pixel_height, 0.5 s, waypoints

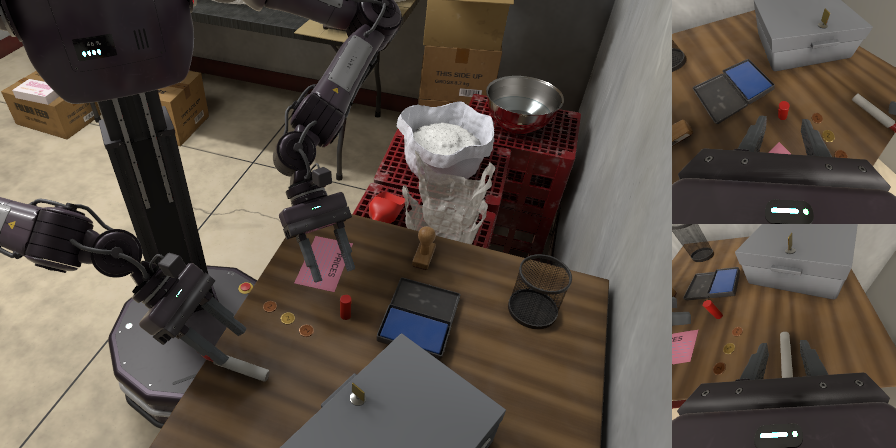R -168 715 503, 72 64 -28, -36 0 -93, 45. L -10 714 649, 32 65 -69, -91 0 -42, 50. Camera 783, 0 68 73, 100 1 0

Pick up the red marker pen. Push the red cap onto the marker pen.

R249365018500500500491 L345305027499500499490
